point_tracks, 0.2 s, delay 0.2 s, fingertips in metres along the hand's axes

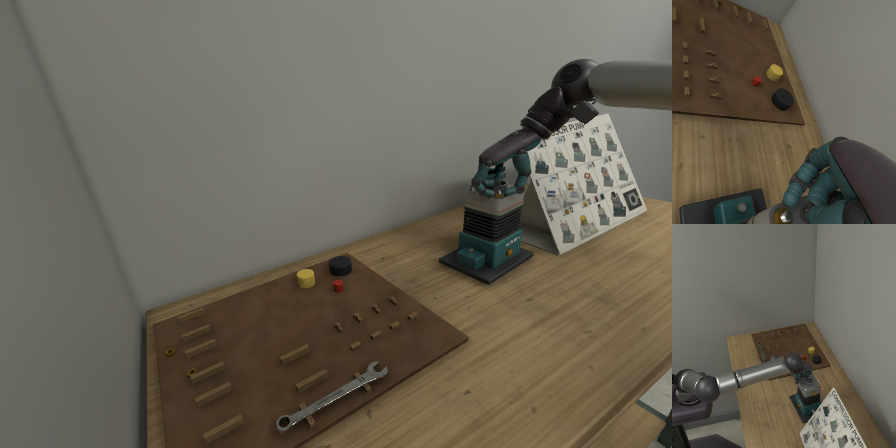R 331 -54 668, 9 91 40, -99 2 17, 7, tips 18 32 107, 18 63 108, 7 44 74, -10 40 66, -21 40 59. Base. Camera 417, -9 -91 -40
0: (504.0, 137.0, 0.620)
1: (504.0, 196.5, 0.666)
2: (489.9, 197.0, 0.670)
3 thumb: (0.018, 0.032, 0.107)
4 index: (0.018, 0.063, 0.108)
5 middle: (0.007, 0.044, 0.074)
6 ring: (-0.010, 0.040, 0.066)
7 little: (-0.021, 0.040, 0.059)
base: (0.000, 0.000, 0.000)

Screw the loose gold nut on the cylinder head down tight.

0: (503.5, 137.2, 0.621)
1: (503.3, 196.5, 0.667)
2: (489.6, 197.4, 0.669)
3 thumb: (0.018, 0.031, 0.107)
6 ring: (-0.010, 0.041, 0.065)
base: (0.000, 0.000, 0.001)
